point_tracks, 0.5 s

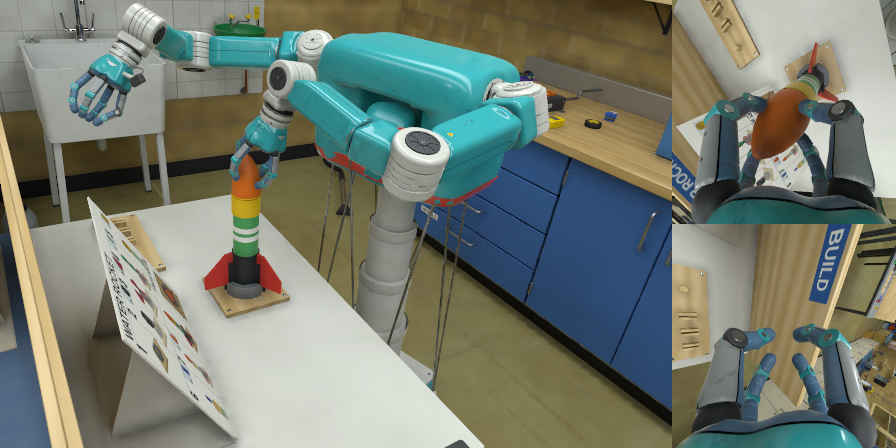R -501 -221 1102, -52 85 -7, -84 -52 -17, 31, tips 0 -22 123, 22 0 123, 0 23 123, -22 0 123. L -174 -100 1102, -44 76 48, 62 -13 77, 49, tips 0 30 122, 33 0 122, 0 -33 123, -31 0 122. Base. Camera 1512, 9 -87 -48
0: (118.6, 63.5, 1.111)
1: (97.8, 120.3, 1.107)
2: (74.5, 106.1, 1.098)
3: (0.000, -0.022, 0.123)
4: (0.022, 0.000, 0.123)
5: (0.000, 0.023, 0.123)
6: (-0.022, 0.000, 0.123)
10: (271.3, 122.7, 1.044)
11: (261.2, 172.2, 1.129)
12: (235.5, 174.4, 1.075)
13: (0.000, 0.030, 0.122)
14: (0.033, 0.000, 0.122)
15: (0.000, -0.033, 0.123)
16: (-0.031, 0.000, 0.122)
base: (0.000, 0.000, 0.000)

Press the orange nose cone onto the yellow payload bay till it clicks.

0: (118.7, 63.4, 1.111)
1: (97.9, 120.1, 1.107)
2: (74.7, 106.1, 1.098)
10: (271.0, 125.7, 1.048)
11: (258.3, 175.1, 1.126)
12: (238.2, 176.9, 1.084)
13: (0.001, 0.025, 0.121)
14: (0.016, -0.005, 0.116)
15: (0.006, -0.017, 0.117)
16: (-0.023, -0.006, 0.120)
